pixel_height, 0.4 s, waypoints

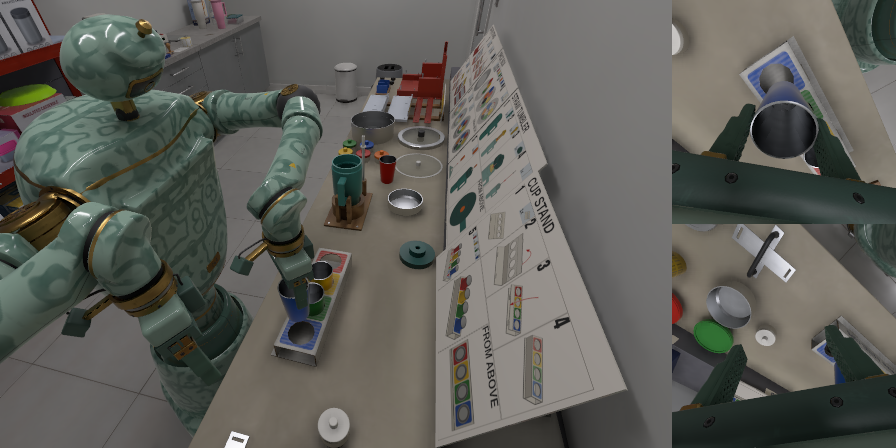R -215 447 263, 21 98 -6, -58 17 80, 82. L -108 525 436, 0 100 1, -48 -1 88, 59. Base. Camera 698, -3 64 77, 100 5 0

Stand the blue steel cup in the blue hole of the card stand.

R200351250500500500500 L295307135499500499490 B500500500
